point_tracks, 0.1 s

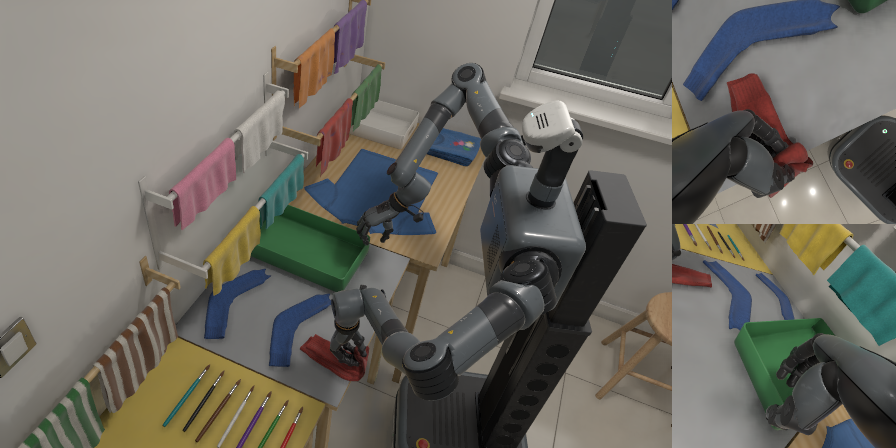R 121 47 1743, -6 72 69, -99 3 -12, 35, tips 17 21 124, 26 72 125, 6 72 125, -15 73 121. L 67 357 1536, 60 69 42, 76 -32 -56, 2, tips 17 -40 122, 24 -58 124, 6 -59 124, -13 -54 121. Base. Camera 1346, 7 -73 -68
0: (377.9, 209.7, 1.660)
1: (382.3, 237.7, 1.746)
2: (365.0, 238.3, 1.740)
3: (0.017, 0.021, 0.124)
4: (0.026, 0.072, 0.125)
5: (0.006, 0.072, 0.125)
6: (-0.015, 0.073, 0.121)
10: (333.3, 325.9, 1.486)
11: (362.5, 351.6, 1.530)
12: (356.3, 353.1, 1.542)
13: (0.017, -0.040, 0.122)
14: (0.024, -0.058, 0.124)
15: (0.006, -0.059, 0.124)
16: (-0.013, -0.054, 0.121)
base: (0.000, 0.000, 0.000)

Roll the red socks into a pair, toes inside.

0: (377.9, 209.7, 1.661)
1: (382.2, 237.7, 1.746)
2: (364.9, 238.3, 1.740)
3: (0.017, 0.020, 0.124)
4: (0.026, 0.073, 0.125)
10: (328.1, 328.1, 1.500)
11: (360.2, 352.8, 1.535)
12: (355.1, 354.5, 1.547)
13: (0.021, -0.069, 0.108)
14: (0.023, -0.041, 0.116)
15: (0.006, -0.051, 0.121)
